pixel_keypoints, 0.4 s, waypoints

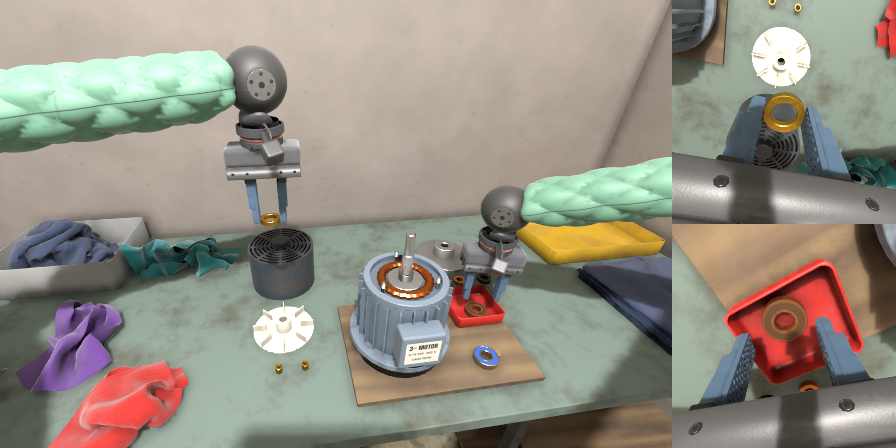R 317 152 715, 0 86 50, -99 -6 10, 53. L -112 -17 556, 0 87 50, -99 7 -12, 33. Camera 568, 0 -86 -50

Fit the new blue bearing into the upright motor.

R674586323678664337634658340 L426380501428484504440483497
